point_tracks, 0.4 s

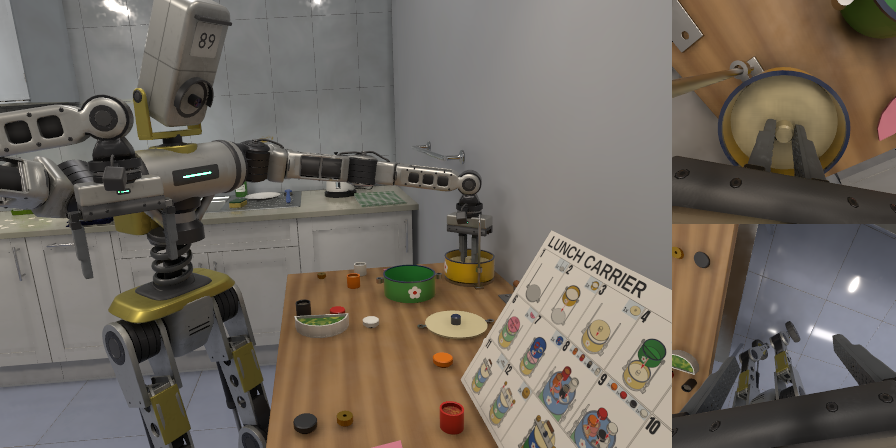R -307 54 715, 6 97 24, -81 18 -56, 110. L 365 93 1305, 6 97 24, -75 -11 65, 21. Base. Camera 481, -6 -97 -24
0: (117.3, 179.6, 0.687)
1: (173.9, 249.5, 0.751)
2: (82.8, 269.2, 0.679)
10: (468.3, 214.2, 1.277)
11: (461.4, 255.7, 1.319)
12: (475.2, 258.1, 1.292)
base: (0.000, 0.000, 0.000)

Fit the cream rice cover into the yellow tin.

0: (117.7, 179.7, 0.687)
1: (174.2, 249.6, 0.751)
2: (83.2, 269.2, 0.679)
10: (468.4, 214.6, 1.277)
11: (458.0, 255.5, 1.326)
12: (478.9, 259.0, 1.285)
